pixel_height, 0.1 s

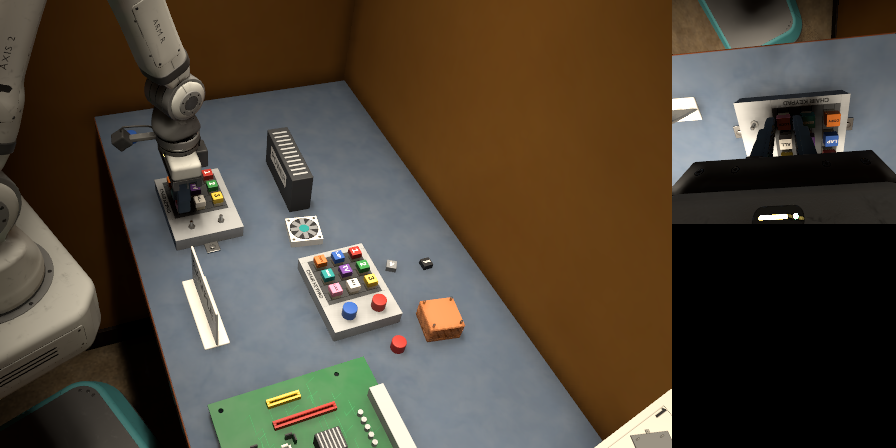R -174 826 840, 0 100 -1, -40 1 92, 23. Camera 880, 8 71 70, 99 -12 0

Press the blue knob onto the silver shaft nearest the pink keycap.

R179191068500503500500
